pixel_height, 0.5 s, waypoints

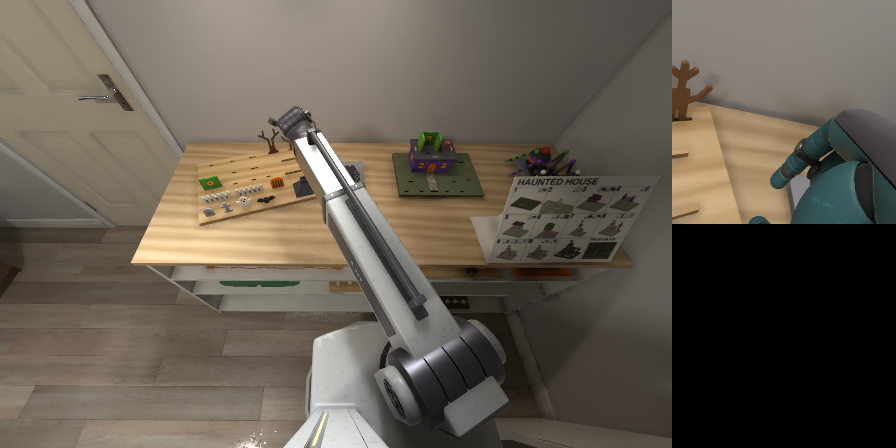R -104 630 724, -16 98 7, 49 2 87, 7, tips 22 27 122, 21 69 123, 5 29 74, -8 26 70, -17 29 63. Base. Head 0 57. Camera 799, 0 84 54, 100 0 0

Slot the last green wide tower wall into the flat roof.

R251158154504450508499t500500500i500500500m500500500r500500498l501501501
